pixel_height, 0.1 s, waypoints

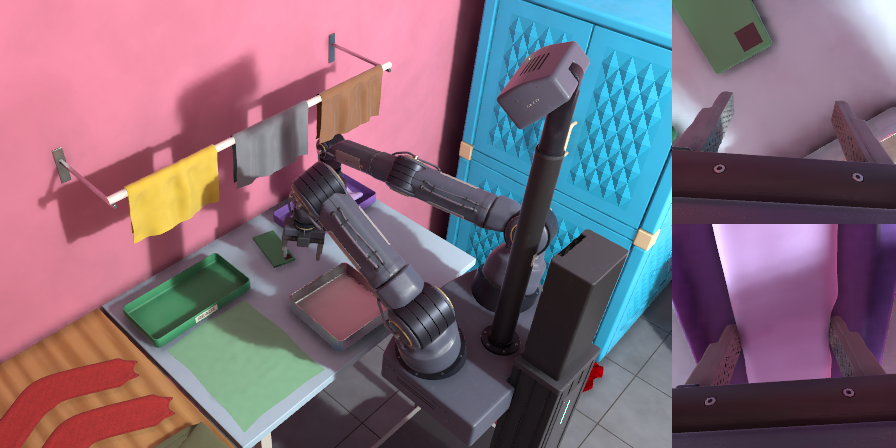R -7 1316 1648, -5 100 5, -70 -7 71, 72. L -74 1282 1379, -10 99 10, 99 10 -2, 82. Base. Camera 1351, 1 65 76, 100 -2 0

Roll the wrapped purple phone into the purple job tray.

R324204027500500500494 L301253070500501500500 B501500500
